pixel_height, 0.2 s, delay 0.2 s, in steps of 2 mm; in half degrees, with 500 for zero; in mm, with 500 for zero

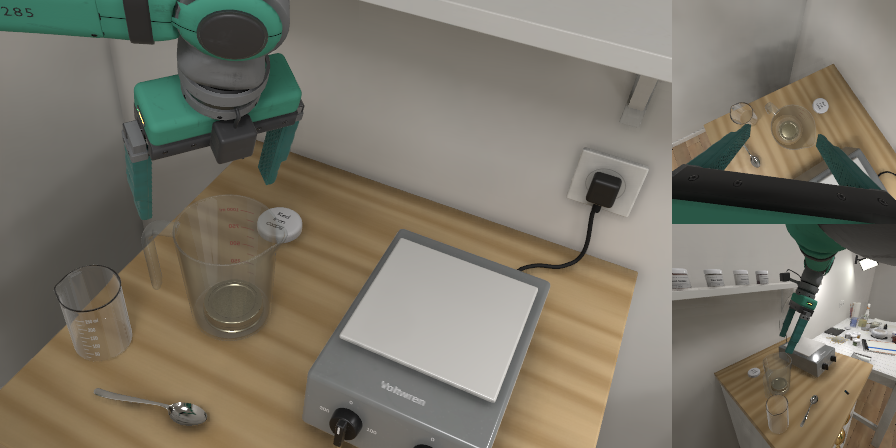R -107 460 549, -18 92 35, 89 0 46, 120. Camera 1603, 3 68 73, 100 -5 0

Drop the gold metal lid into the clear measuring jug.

R203182577499500500508
